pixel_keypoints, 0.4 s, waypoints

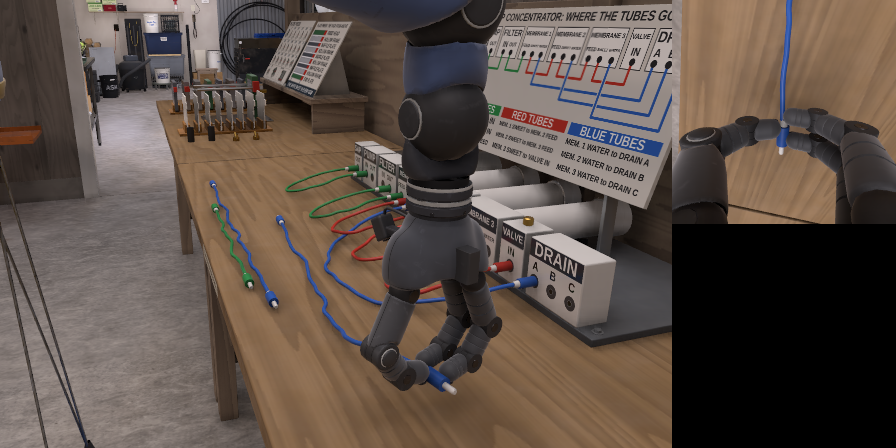R 94 155 606, 0 95 32, 83 -18 52, 4, tips 0 -15 158, 15 8 160, -15 14 159. Base. Camera 391, 0 -95 -32

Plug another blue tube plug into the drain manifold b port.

R632485608622641600627631603t500514491i500485491m500488493 B500500500
